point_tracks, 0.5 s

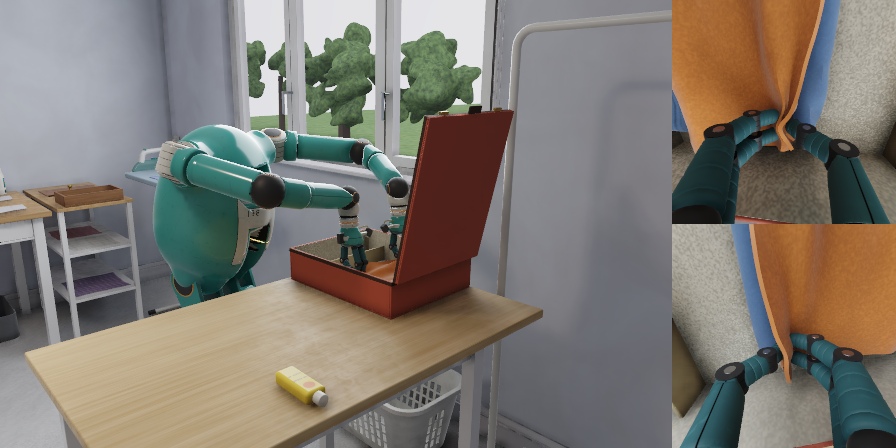R 52 151 1700, 8 98 17, 62 8 -78, 0, tips 0 -4 144, 12 13 145, -12 13 145. L 217 115 1820, 9 98 16, -61 -7 79, 5, tips 0 10 144, 12 -13 144, -12 -12 144. Base. Camera 624, -1 -97 -25
0: (349.1, 234.1, 1.681)
1: (349.8, 272.2, 1.708)
2: (354.0, 273.2, 1.693)
3: (0.000, -0.004, 0.144)
4: (0.012, 0.013, 0.145)
5: (-0.012, 0.013, 0.145)
10: (399.0, 222.2, 1.801)
11: (399.0, 257.9, 1.830)
12: (404.3, 258.8, 1.810)
13: (0.000, 0.010, 0.144)
14: (0.012, -0.013, 0.144)
15: (-0.012, -0.012, 0.144)
base: (0.000, 0.000, 0.000)

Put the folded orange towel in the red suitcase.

0: (349.0, 234.2, 1.680)
1: (345.8, 271.3, 1.723)
2: (358.0, 274.3, 1.678)
3: (0.000, -0.030, 0.146)
4: (0.012, 0.034, 0.147)
5: (-0.012, 0.034, 0.146)
10: (399.1, 222.2, 1.801)
11: (394.7, 257.1, 1.846)
12: (408.9, 259.6, 1.794)
13: (0.000, 0.037, 0.145)
14: (0.012, -0.036, 0.147)
15: (-0.012, -0.036, 0.146)
